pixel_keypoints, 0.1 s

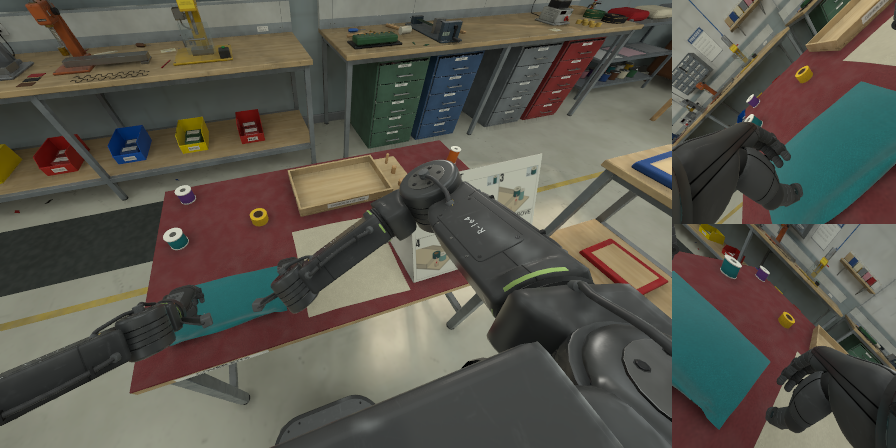R -121 153 653, -2 61 80, -31 -76 57, 28, tips 12 19 105, 18 60 106, 3 60 105, -10 60 102, -23 62 91. L -332 206 607, -2 60 80, 32 76 -57, 30, tips 13 -18 104, 18 -60 105, 3 -60 105, -10 -61 102, -23 -63 92. Base. Head -18 50. Camera 679, 0 -64 -77

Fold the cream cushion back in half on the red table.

R471533537477582529471555534t501499500i500500500m500502500r500502500l500502500 L373569547393617536391586542t500502500i500499500m500499500r500499500l500499500 B500500500 E500500
